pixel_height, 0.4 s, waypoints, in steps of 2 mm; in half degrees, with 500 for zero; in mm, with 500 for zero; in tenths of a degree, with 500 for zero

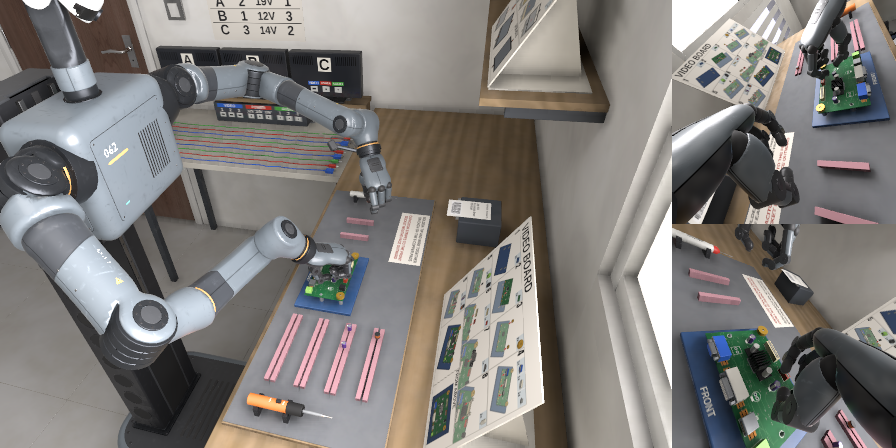R -53 796 819, 8 100 5, 94 -9 33, 8, tips 17 29 108, 25 63 109, 6 44 75, -13 40 66. L 51 740 1024, 0 100 0, -32 0 95, 16, tips 17 -23 108, 26 -69 109, 6 -44 75, -13 -40 66. Base. Camera 1653, -4 61 79, 100 6 0

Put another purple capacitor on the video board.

R342323431496494508499t500500500i501500500m500500500r500500500 L371206457500500500499t500499500i500500500m500500499r500500500 B500500500
